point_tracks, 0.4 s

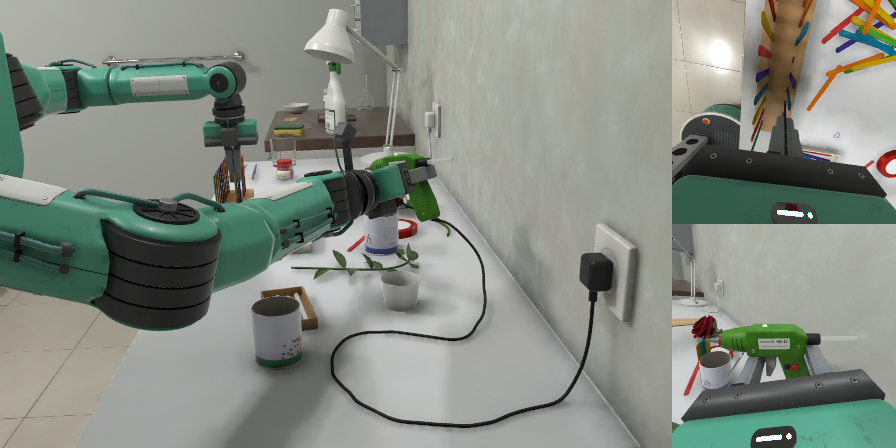R 126 -76 1068, 69 -22 69, 66 -18 -73, 55. L -221 -105 1447, 4 94 34, 100 -5 2, 1. Base. Camera 438, -4 -95 -30
0: (363.3, 189.5, 0.985)
1: (395.6, 181.4, 1.095)
2: (430.3, 170.5, 1.041)
10: (229.0, 121.1, 1.407)
11: (239.1, 175.0, 1.448)
12: (229.5, 175.5, 1.447)
base: (0.000, 0.000, 0.000)

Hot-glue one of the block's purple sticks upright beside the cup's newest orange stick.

0: (363.4, 189.4, 0.985)
1: (395.7, 181.4, 1.095)
2: (430.4, 170.5, 1.040)
10: (228.9, 114.9, 1.407)
11: (238.6, 169.3, 1.446)
12: (229.4, 169.8, 1.445)
